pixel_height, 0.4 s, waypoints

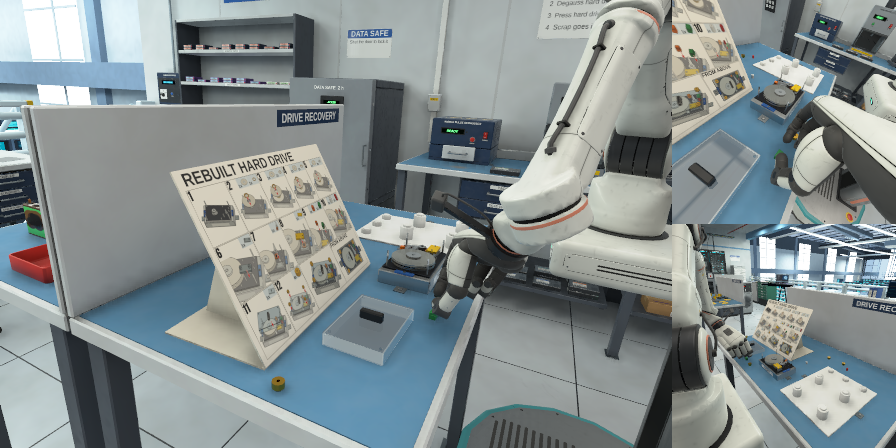R 194 347 633, -32 94 14, 29 -4 96, 10, tips 24 44 155, 25 90 157, 9 61 105, -14 57 94, -30 55 83. Base. Camera 369, 1 31 95, 100 -4 0

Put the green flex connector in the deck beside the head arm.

R436302022496439484500t500499500i500500500m500500501r500500500l500500501
